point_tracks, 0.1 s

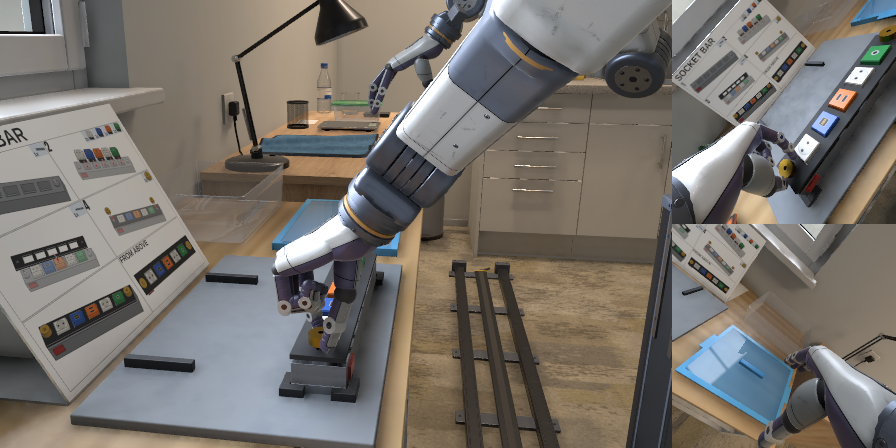R 133 -222 1213, 0 96 28, -99 -4 13, 96, tips 15 -12 123, 21 106 124, 4 106 125, -13 107 122, -28 104 102. L -15 110 654, -1 96 27, 87 14 -46, 5, tips -1 -31 124, 31 -58 125, 7 -44 70, -10 -42 62, -22 -41 56. Base. Camera 368, 0 -96 -28
0: (406.3, 42.5, 1.179)
1: (434.6, 107.9, 1.205)
2: (374.0, 106.9, 1.220)
3: (0.015, -0.012, 0.123)
4: (0.021, 0.106, 0.124)
5: (0.004, 0.106, 0.125)
6: (-0.013, 0.107, 0.122)
7: (-0.028, 0.104, 0.102)
10: (321.4, 217.6, 0.622)
11: (331.0, 332.0, 0.648)
12: (310.0, 326.7, 0.660)
13: (-0.001, -0.031, 0.124)
14: (0.031, -0.058, 0.125)
15: (0.007, -0.044, 0.070)
16: (-0.010, -0.042, 0.062)
17: (-0.022, -0.041, 0.056)
base: (0.000, 0.000, 0.000)

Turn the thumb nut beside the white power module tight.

0: (406.3, 42.5, 1.179)
1: (434.6, 107.9, 1.206)
2: (374.0, 106.8, 1.221)
10: (321.3, 218.2, 0.623)
11: (334.3, 333.4, 0.647)
12: (306.4, 326.2, 0.663)
13: (0.006, -0.025, 0.124)
14: (0.024, -0.066, 0.126)
15: (0.006, -0.044, 0.069)
16: (-0.010, -0.042, 0.061)
17: (-0.021, -0.041, 0.056)
